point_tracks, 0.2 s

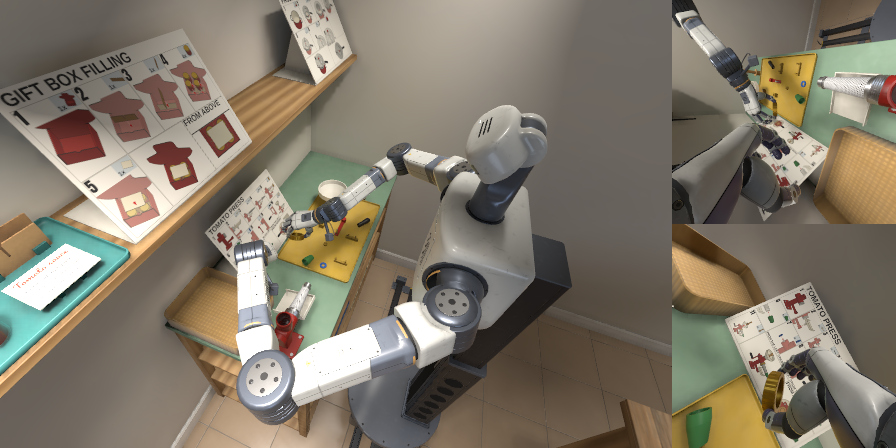R -157 39 1254, -28 45 85, -96 -9 -27, 59, tips 22 13 124, 25 82 128, 4 93 125, -12 94 122, -28 95 107. L -254 129 972, -60 39 70, -60 36 -71, 44, tips 15 -17 124, 23 -76 126, 6 -77 125, -10 -40 66, -21 -39 59. Base. Camera 1891, 6 -70 -72
0: (301.9, 219.0, 1.152)
1: (305.9, 233.5, 1.264)
2: (286.4, 231.9, 1.243)
3: (0.022, 0.013, 0.124)
4: (0.025, 0.082, 0.128)
5: (0.004, 0.093, 0.125)
6: (-0.012, 0.094, 0.122)
7: (-0.028, 0.095, 0.107)
10: (271.6, 251.9, 0.888)
11: (245.8, 269.0, 0.949)
12: (262.0, 259.7, 0.995)
13: (0.015, -0.017, 0.124)
14: (0.023, -0.076, 0.126)
15: (0.006, -0.077, 0.125)
16: (-0.010, -0.040, 0.066)
17: (-0.021, -0.039, 0.059)
base: (0.000, 0.000, 0.000)

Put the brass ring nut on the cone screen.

0: (305.8, 219.4, 1.137)
1: (307.0, 238.9, 1.235)
2: (291.0, 236.1, 1.220)
3: (0.023, 0.027, 0.122)
4: (0.023, 0.069, 0.127)
6: (-0.012, 0.093, 0.122)
10: (271.6, 251.9, 0.888)
11: (245.7, 269.0, 0.949)
12: (262.0, 259.7, 0.995)
14: (0.023, -0.077, 0.125)
15: (0.006, -0.078, 0.125)
